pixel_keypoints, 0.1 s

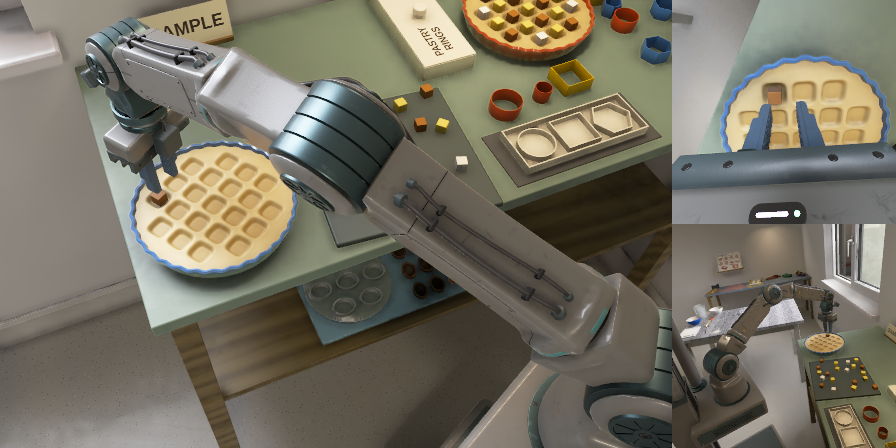R -252 -70 980, -1 58 81, 52 -69 50, 26. Camera 829, 1 -58 -81

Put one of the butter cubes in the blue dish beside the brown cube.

R337306505343414504361382505
